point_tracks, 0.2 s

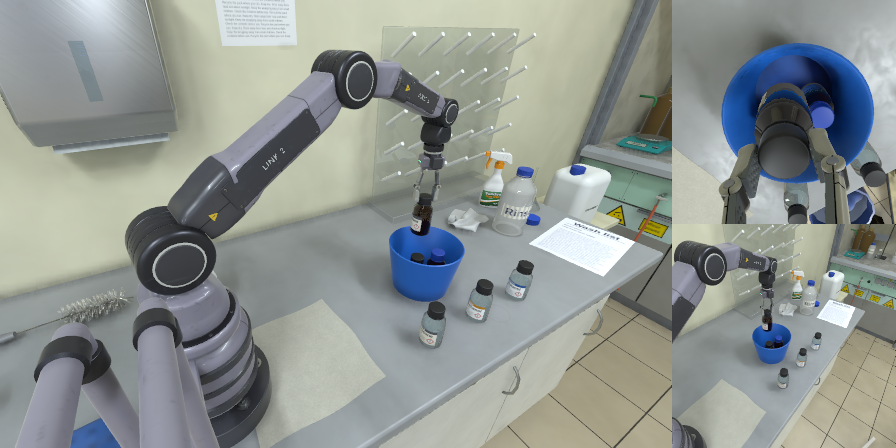R 222 -72 788, -1 86 51, 99 -5 11, 34. Camera 591, 0 -86 -51
0: (432.5, 146.5, 0.727)
1: (414.1, 194.5, 0.785)
2: (434.9, 193.6, 0.791)

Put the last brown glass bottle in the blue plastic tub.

0: (432.1, 146.2, 0.727)
1: (420.6, 194.0, 0.787)
2: (428.3, 193.6, 0.789)
